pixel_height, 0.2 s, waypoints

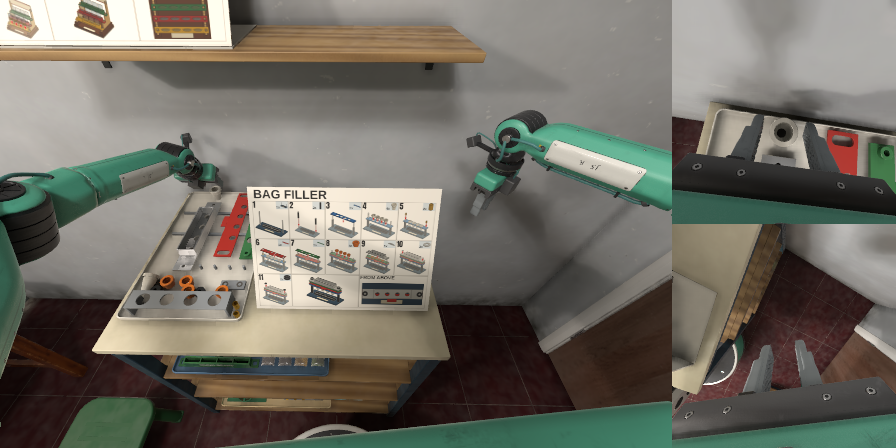R 370 471 511, 0 100 1, 80 0 60, 27. L -418 557 726, 0 82 57, 100 1 -2, 48. Base. Camera 629, 0 72 69, 100 0 0

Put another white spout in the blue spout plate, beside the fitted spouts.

R479206159 L212184064499501500500 B500499500
